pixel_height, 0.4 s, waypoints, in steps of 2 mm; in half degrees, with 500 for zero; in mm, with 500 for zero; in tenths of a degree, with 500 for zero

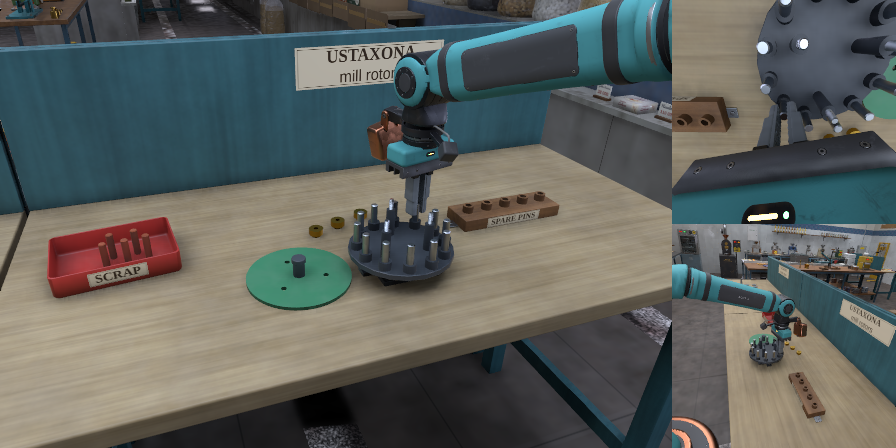R 143 413 821, 0 100 0, -84 0 -55, 11. Base. Camera 1294, 0 48 88, 100 0 0

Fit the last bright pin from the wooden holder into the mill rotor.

R415206441500500500515 B500500500
